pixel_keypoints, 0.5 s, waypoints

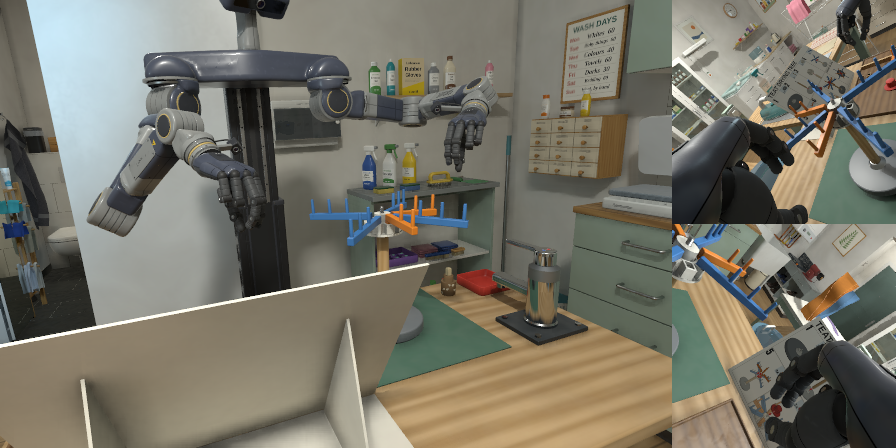R -156 -3 677, 20 98 -2, 79 -18 -58, 16, tips 15 31 124, 24 62 125, 7 62 126, -10 40 66, -21 39 59. L 272 -139 872, -13 99 -7, 49 13 86, 40, tips 15 -19 125, 24 -74 125, 6 -74 125, -10 -40 66, -21 -39 59. Base. Camera 402, -5 -97 -23

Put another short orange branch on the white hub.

R326507449329607480330616456t500500500i500499500m500500500r500500500l500500500 L624330500621413503615401497t500500500i500500500m499500501r500500499l500500500 B500500500
